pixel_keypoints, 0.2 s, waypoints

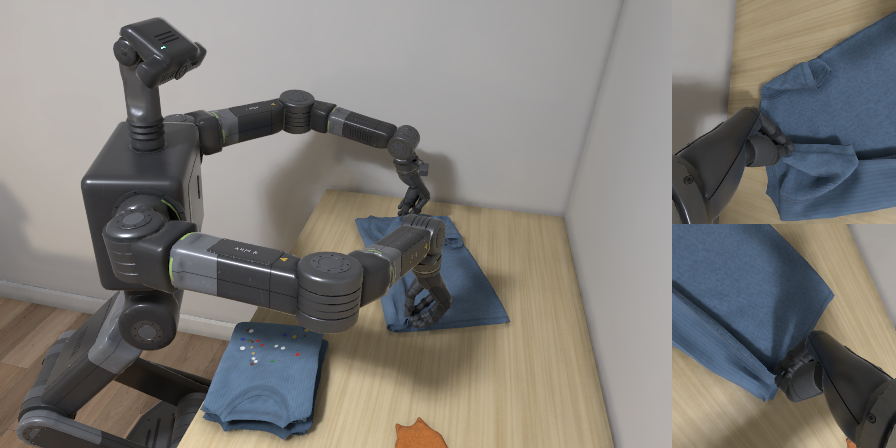R 167 197 1104, -46 78 43, 88 32 35, 0, tips 15 37 122, 21 47 125, 4 45 124, -12 47 122, -28 49 110. L 192 -18 1412, -39 85 36, -85 -18 -50, 0, tips 13 -48 123, 22 -48 125, 6 -56 128, -13 -47 122, -28 -49 109. Base. Camera 791, -1 -84 -54

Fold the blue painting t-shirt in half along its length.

R609574503574631502582636502t505530484i497480489m502491495r500500500l500500500 L589435503567491502572493502t506467480i497520490m499516492r500500500l500500500 B500500500
